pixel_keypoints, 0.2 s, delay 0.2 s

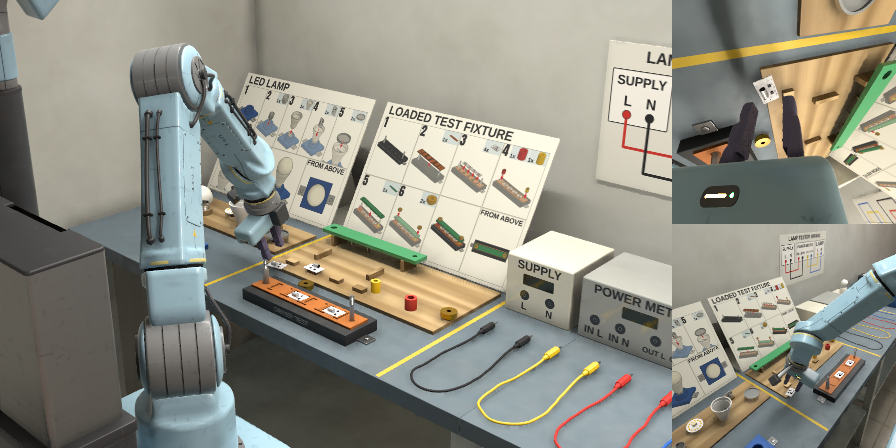R -116 36 1762, 24 78 58, 51 -61 61, 31. Camera 736, -1 -93 -37

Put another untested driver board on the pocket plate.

R424455501434541501448517501
